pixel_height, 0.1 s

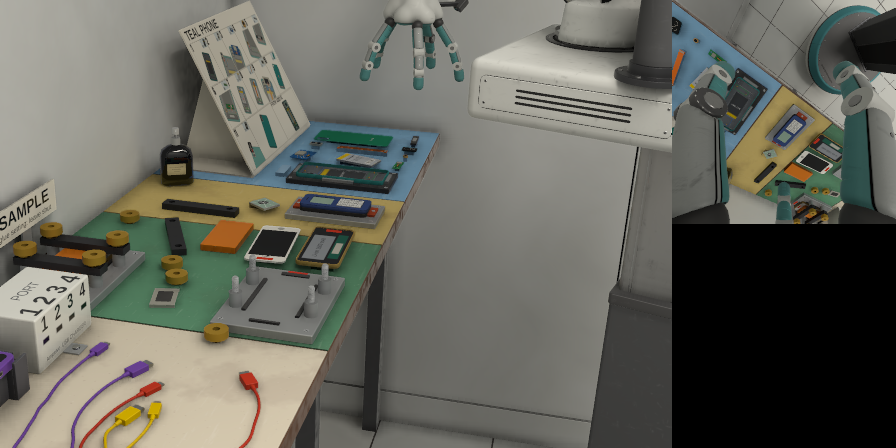R 146 396 1740, 0 100 0, -51 0 -86, 158, tips 0 -90 147, 85 -28 147, 53 73 147, -53 73 147, -85 -28 147. Base. Camera 654, 1 37 93, 100 -3 0

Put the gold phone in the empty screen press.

R406071255500500499500 B525500500
